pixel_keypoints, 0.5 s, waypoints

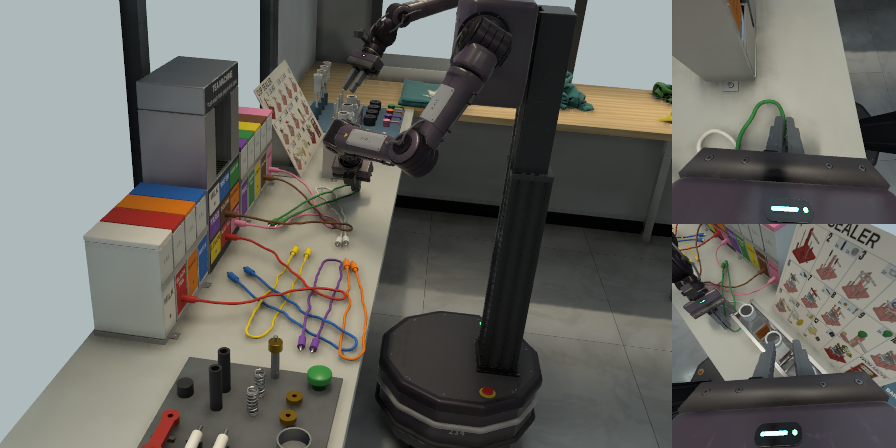R 43 -437 2294, -54 84 -9, -67 -36 66, 24. L 60 -111 2146, 13 49 86, 96 17 -24, 4. Base. Camera 1620, 5 -90 -44

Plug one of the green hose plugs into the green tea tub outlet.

R532249500517298500508293500 L515409500527445499511441501 B500500500
